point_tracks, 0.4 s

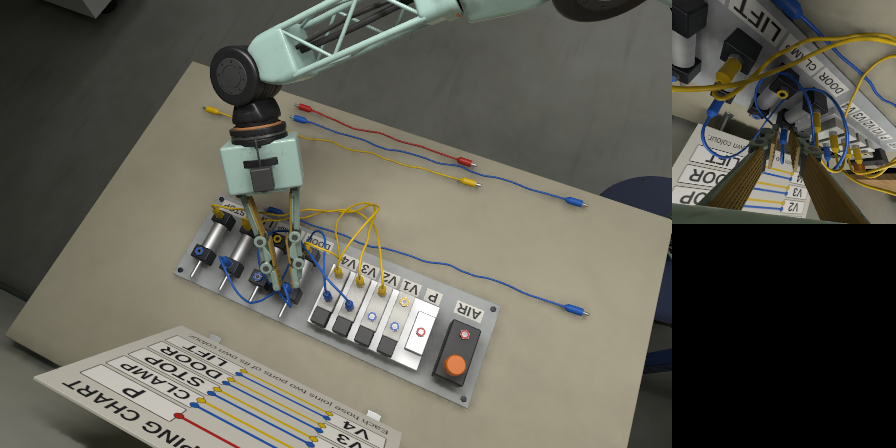R -90 88 796, 13 93 34, 99 -13 0, 21. Camera 839, -8 -37 -92
0: (272.2, 209.1, 0.755)
1: (272.6, 274.4, 0.796)
2: (295.4, 271.3, 0.796)

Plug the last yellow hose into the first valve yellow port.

0: (265.7, 182.4, 0.720)
1: (270.4, 252.0, 0.762)
2: (293.8, 246.6, 0.765)
